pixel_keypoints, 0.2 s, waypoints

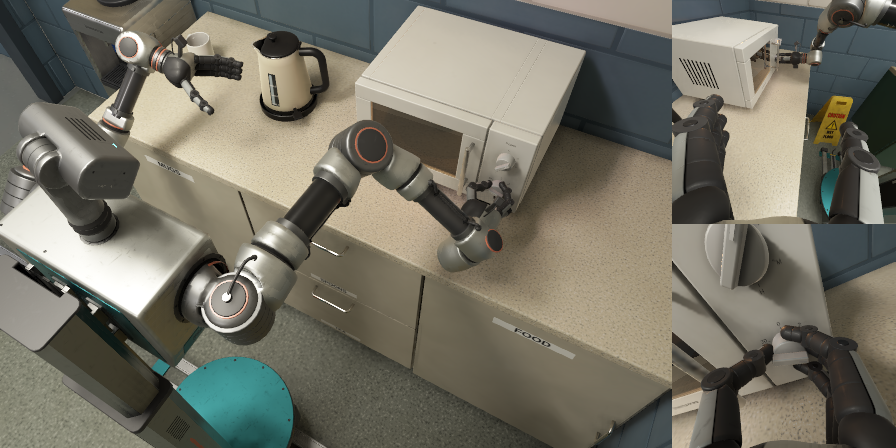R 388 -84 1315, 51 -63 58, 82 57 -9, 30, tips 0 -18 142, 23 6 141, 0 30 148, -23 17 146. L -278 -331 1318, 90 42 2, -35 78 -52, 126, tips 0 76 145, 23 -74 147, 0 -74 147, -23 -74 147. Base. Camera 1107, -7 -57 -82

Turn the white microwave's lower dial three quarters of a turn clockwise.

R640495501654442496661458507t500535480i500498500m500461484r500477489 L343266500373327500401269500 B500500500
